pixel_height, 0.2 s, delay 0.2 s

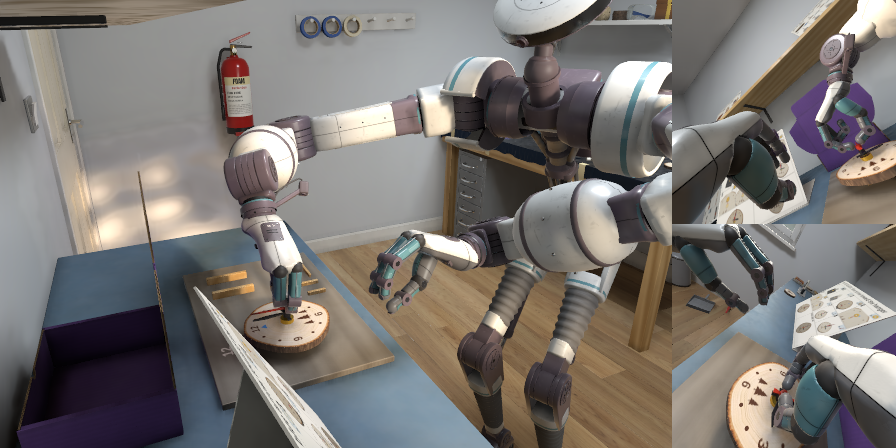R -104 477 805, -1 100 -1, 34 -1 -94, 0, tips 24 43 133, 27 70 135, 9 55 79. L 77 425 753, -65 58 -49, 47 82 34, 31, tips 21 -32 153, 30 -83 155, 6 -84 154. Base. Camera 551, -1 37 93, 100 2 0

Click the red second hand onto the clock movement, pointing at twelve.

R284306075500500500501t501506498i501494497m500500500 L387294126500500500501t500500500i500500500m500500501 B500500500
